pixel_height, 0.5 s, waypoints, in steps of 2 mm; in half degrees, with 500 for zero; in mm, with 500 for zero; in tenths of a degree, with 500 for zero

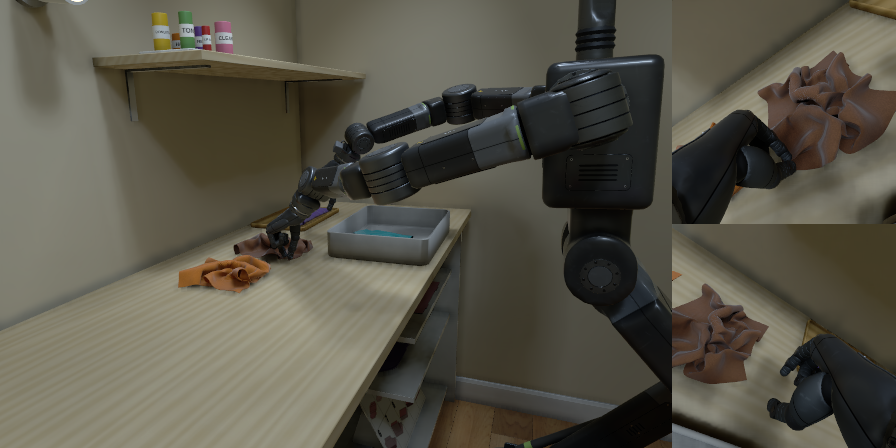R -47 287 1403, -5 99 -9, -91 0 42, 20, tips 15 23 124, 15 71 126, 6 43 74, -10 40 66, -21 39 59. L -134 375 1219, 4 99 10, 94 0 -35, 0, tips 16 -41 125, 16 -55 126, 7 -44 65, -10 -41 58, -21 -40 52. Base. Camera 1191, 0 24 97, 100 2 0

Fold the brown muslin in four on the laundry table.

R321205452500499500499t500501500i500500499m500500500r500501499l499500500 L287251415499500499500t502471486i505527486m500499498r499498498l500500499 B500501500
